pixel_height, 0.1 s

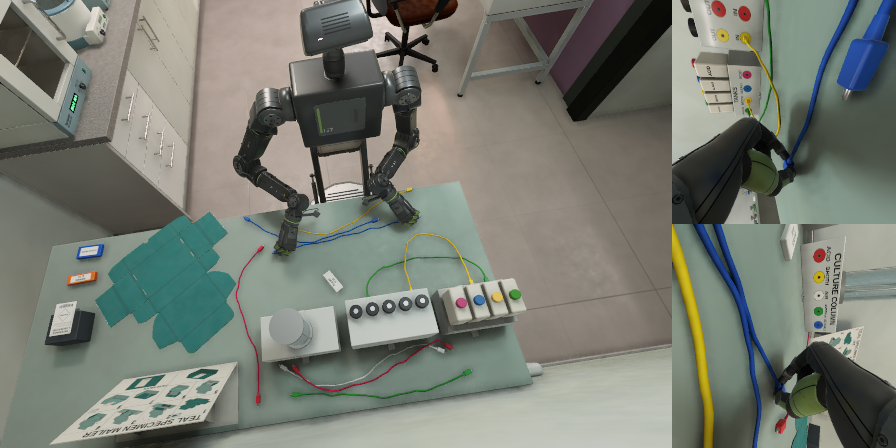R -310 1162 429, -67 72 -17, 24 -1 -97, 0, tips 15 37 124, 16 59 125, 7 44 64, -10 41 57, -21 41 51. L 231 1163 556, 69 70 16, -22 0 98, 2, tips 15 -35 124, 16 -60 124, 7 -45 63, -10 -43 56, -22 -42 51. Base. Camera 1175, -7 91 42, 100 7 0

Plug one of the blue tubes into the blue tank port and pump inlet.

R279248030500498500499t503522491i504477490m500501499r499502499l500501500 L414217022500502500498t502490497i502510496m500500500r500500500l500500500 B500500500
